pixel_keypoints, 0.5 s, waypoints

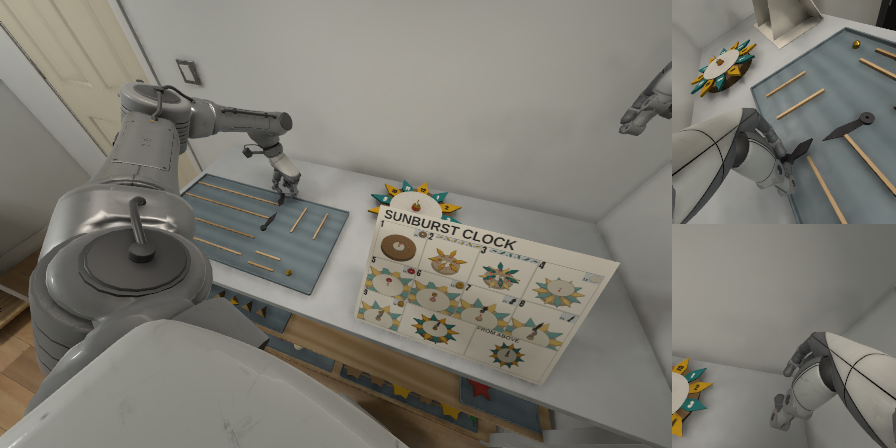R 512 -173 438, -11 59 80, 66 -56 50, 17, tips 16 28 122, 18 74 124, 7 47 80, -11 44 72. L -190 -107 890, -27 65 71, -91 -42 4, 3, tips 18 -38 122, 19 -66 123, 7 -48 69, -11 -45 62. Base. Head 35 48. Camera 1478, 0 -66 -75

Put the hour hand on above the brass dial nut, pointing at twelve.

R866237500784360497786347503t500501500i500499500m500501500r500500500 L448418495449458500452459499t500498499i500502499m500500503r500500502 B500500500 E500500
